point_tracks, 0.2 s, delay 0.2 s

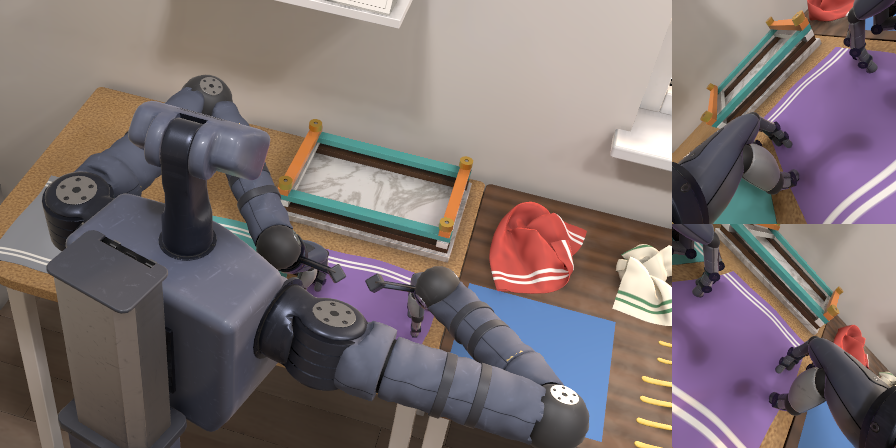R 145 172 1798, -8 72 69, 11 -68 73, 36, tips 15 19 125, 23 62 126, 6 78 126, -10 40 66, -22 39 60. L -49 122 1829, -8 72 69, -45 59 -67, 39, tips 15 -17 124, 24 -64 125, 6 -78 125, -10 -40 66, -21 -39 60. Base. Camera 2144, 8 -72 -69
0: (424.1, 272.2, 1.715)
1: (413.9, 329.3, 1.777)
2: (415.4, 306.2, 1.818)
3: (0.015, 0.019, 0.125)
4: (0.023, 0.062, 0.126)
5: (0.006, 0.078, 0.126)
6: (-0.010, 0.040, 0.066)
7: (-0.022, 0.039, 0.060)
10: (312.4, 243.1, 1.746)
11: (301.0, 299.4, 1.809)
12: (315.9, 278.9, 1.849)
13: (0.015, -0.017, 0.124)
14: (0.024, -0.064, 0.125)
15: (0.006, -0.078, 0.125)
16: (-0.010, -0.040, 0.066)
17: (-0.021, -0.039, 0.060)
base: (0.000, 0.000, 0.000)

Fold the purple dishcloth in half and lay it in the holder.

0: (424.4, 272.9, 1.717)
1: (414.2, 328.5, 1.782)
2: (415.5, 308.1, 1.818)
3: (0.015, 0.021, 0.125)
4: (0.023, 0.053, 0.125)
5: (0.006, 0.077, 0.126)
6: (-0.010, 0.041, 0.066)
7: (-0.021, 0.040, 0.060)
10: (312.5, 243.9, 1.748)
11: (301.2, 299.9, 1.811)
12: (315.7, 280.1, 1.850)
13: (0.015, -0.016, 0.124)
14: (0.024, -0.058, 0.125)
16: (-0.010, -0.040, 0.065)
